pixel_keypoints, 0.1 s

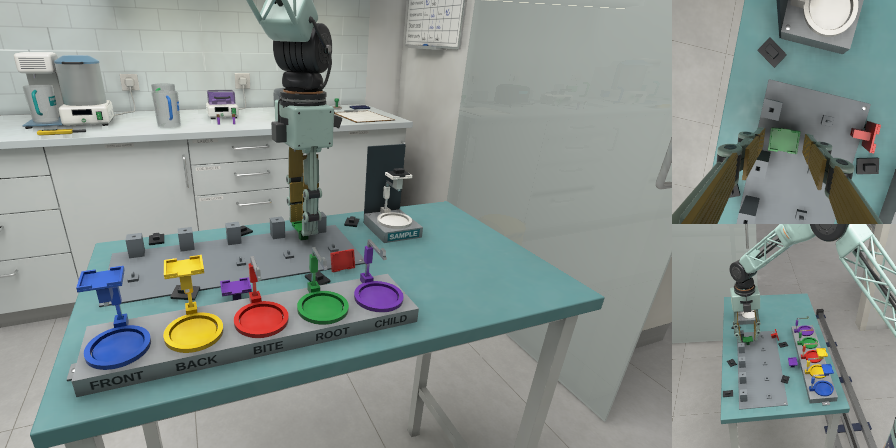R -71 -14 906, -3 92 40, 43 38 -82, 65. Base. Camera 411, 2 -91 -41

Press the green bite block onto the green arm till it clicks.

R466412502462484491472500515 B500500500
